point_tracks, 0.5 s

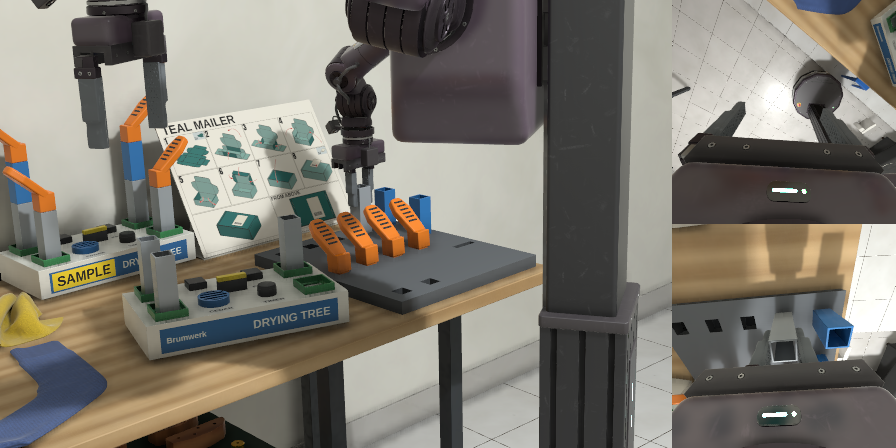R 51 -52 2163, 5 96 26, 75 -21 63, 31. L -225 -106 1123, 5 96 26, 36 -26 90, 110. Base. Camera 616, -4 -96 -26
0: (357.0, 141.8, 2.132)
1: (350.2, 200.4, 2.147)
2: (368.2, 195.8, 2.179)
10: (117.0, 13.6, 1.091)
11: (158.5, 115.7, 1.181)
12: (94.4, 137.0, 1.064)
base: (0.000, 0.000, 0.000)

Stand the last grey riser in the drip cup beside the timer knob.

0: (356.3, 123.8, 2.123)
1: (355.1, 181.5, 2.148)
2: (362.1, 179.7, 2.161)
10: (117.1, 13.6, 1.091)
11: (158.6, 115.7, 1.181)
12: (94.5, 136.9, 1.064)
